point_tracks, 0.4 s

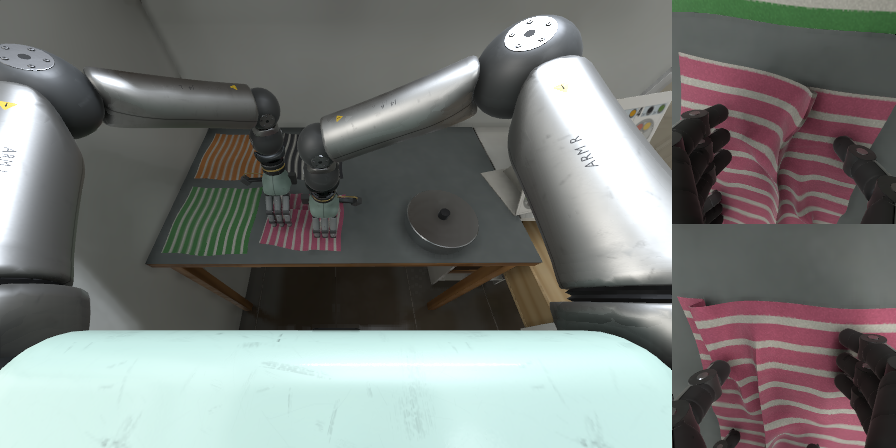R -31 -22 682, 0 36 93, 0 93 -36, 96, tips 0 -59 145, 23 56 146, 0 55 146, -23 55 147. L -162 -49 700, 0 65 76, 0 -76 65, 93, tips 0 55 145, 23 -57 147, 0 -57 147, -23 -57 147. Base. Head 0 58. Camera 1376, 0 -53 -85
0: (323.0, 197.4, 0.570)
1: (325.0, 198.9, 0.703)
2: (324.5, 234.1, 0.660)
3: (0.000, -0.059, 0.145)
4: (0.023, 0.056, 0.146)
5: (0.000, 0.055, 0.146)
6: (-0.023, 0.055, 0.147)
10: (275.5, 176.3, 0.610)
11: (285.9, 195.2, 0.737)
12: (280.5, 221.1, 0.663)
13: (0.000, 0.055, 0.145)
14: (0.023, -0.057, 0.147)
15: (0.000, -0.057, 0.147)
16: (-0.023, -0.057, 0.147)
base: (0.000, 0.000, 0.000)
head: (0.000, 1.012)

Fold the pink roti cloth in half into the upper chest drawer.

0: (322.7, 199.7, 0.569)
1: (324.8, 200.3, 0.702)
2: (324.4, 236.4, 0.660)
3: (0.000, -0.059, 0.144)
4: (0.023, 0.057, 0.147)
5: (0.000, 0.058, 0.147)
6: (-0.023, 0.059, 0.146)
10: (275.6, 172.7, 0.619)
11: (286.0, 191.3, 0.749)
12: (280.3, 218.0, 0.670)
13: (0.000, 0.062, 0.145)
16: (-0.023, -0.056, 0.147)
head: (0.002, 1.012)
